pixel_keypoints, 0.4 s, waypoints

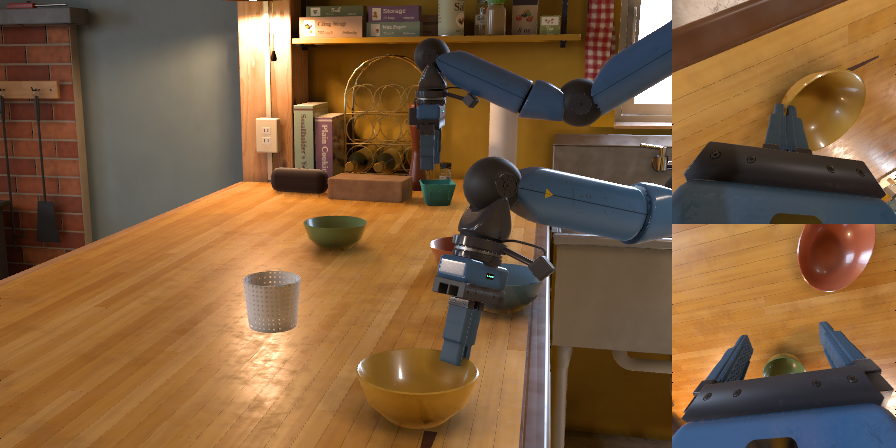R 205 -137 1732, 1 98 21, -25 20 -95, 94. L 153 168 1024, -22 97 -4, -66 -18 -73, 4. Camera 1368, -1 -98 -21

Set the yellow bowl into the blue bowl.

R594322500 L643509503618643506627645502
